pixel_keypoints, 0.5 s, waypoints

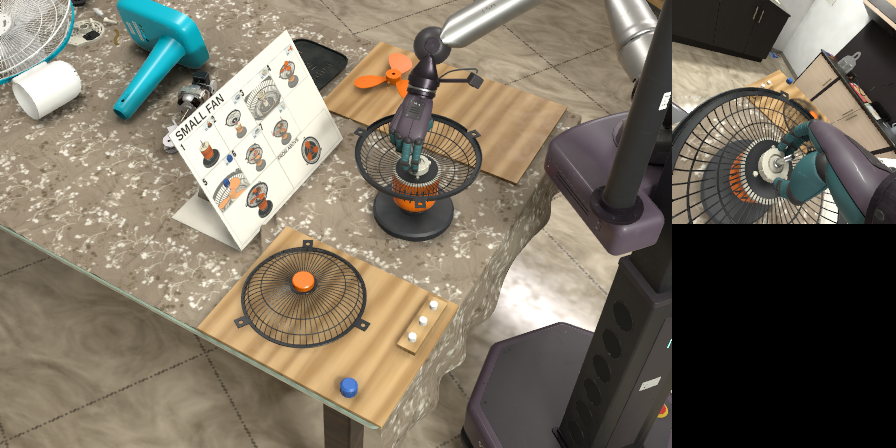R 166 -136 1793, 0 68 73, -37 68 -63, 36, tips 9 21 123, 23 73 125, 6 70 125, -10 43 56, -22 42 51. Base. Camera 1391, -1 -68 -74

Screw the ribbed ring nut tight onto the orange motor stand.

R584338501584394499575416502t506502500i500500500m500502500r500499502l501499501 B500500500
